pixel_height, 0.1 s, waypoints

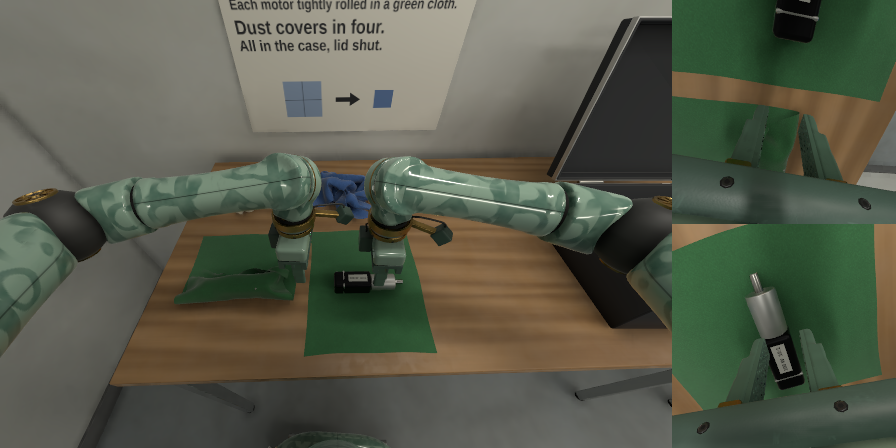R 84 440 261, -1 100 -7, -4 -7 -100, 31. L -69 443 268, -1 100 -9, -4 -9 -100, 31. Base. Head 3 49. Camera 521, 0 75 66, 100 0 0

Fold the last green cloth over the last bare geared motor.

R390287075506494500500 L310287075506494500500 B500500500 E501500
